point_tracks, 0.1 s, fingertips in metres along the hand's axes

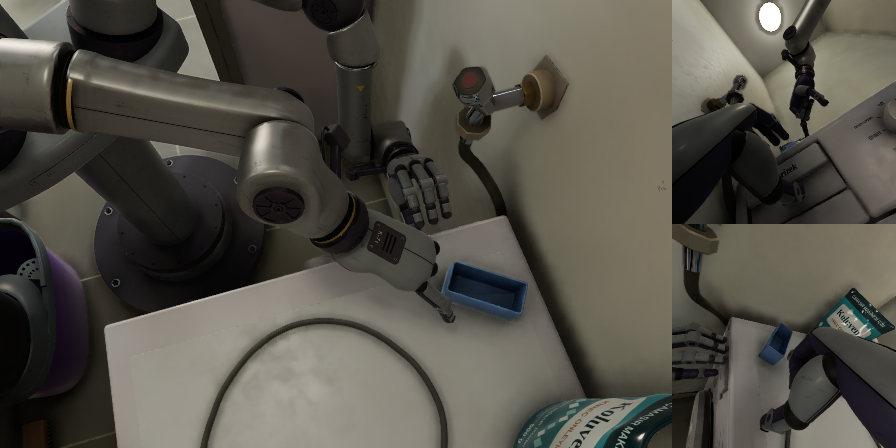R 77 59 644, 5 37 93, 94 30 -17, 12, tips 16 0 137, 22 31 83, 6 28 83, -19 129 130. L 129 4 775, 22 91 -35, 3 35 94, 70, tips 16 -8 137, 26 -94 138, 5 -95 138, -16 -95 134. Camera 1538, -2 -36 -93
0: (402.5, 237.0, 0.533)
1: (383.3, 265.3, 0.647)
2: (407.7, 273.5, 0.641)
3 thumb: (0.016, 0.000, 0.137)
4 index: (0.022, 0.031, 0.083)
5 middle: (0.006, 0.028, 0.083)
6 ring: (-0.019, 0.129, 0.130)
10: (398.9, 158.0, 0.817)
11: (415.9, 235.6, 0.817)
12: (423.6, 215.2, 0.733)
13 thumb: (0.016, -0.008, 0.137)
14 index: (0.026, -0.094, 0.138)
15 middle: (0.005, -0.095, 0.138)
16 ring: (-0.016, -0.095, 0.134)

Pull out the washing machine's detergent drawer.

5 middle: (0.005, 0.027, 0.083)
6 ring: (-0.019, 0.130, 0.130)
10: (399.9, 161.1, 0.814)
11: (416.9, 238.9, 0.815)
12: (424.7, 218.8, 0.731)
